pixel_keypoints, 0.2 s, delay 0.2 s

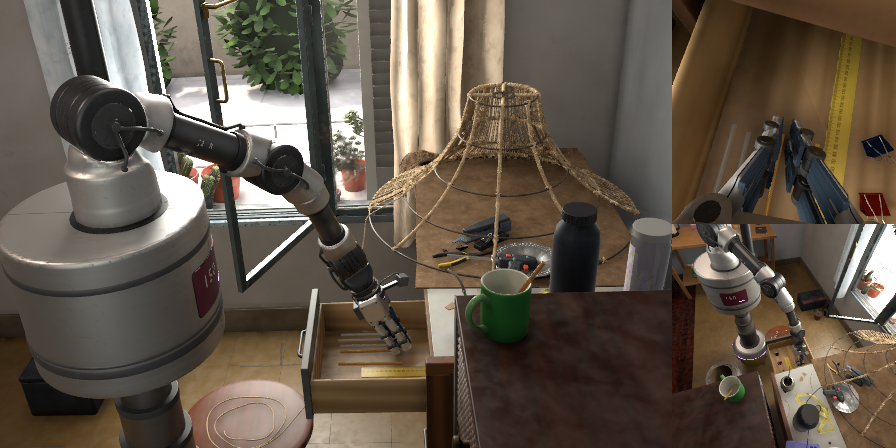R 148 277 1743, 49 78 40, -4 48 -88, 11. Camera 1108, -7 -88 -47

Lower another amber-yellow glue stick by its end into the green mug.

R539619500562671498562680502
